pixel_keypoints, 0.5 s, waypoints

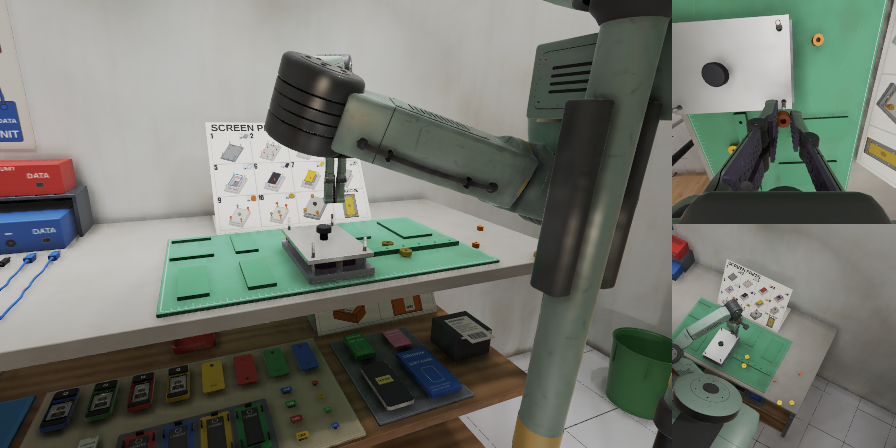R -8 -65 800, -1 96 27, -30 -27 92, 14. Base. Camera 284, 1 -96 -28

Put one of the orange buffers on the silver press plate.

R496396513498479517493476509 B500500500
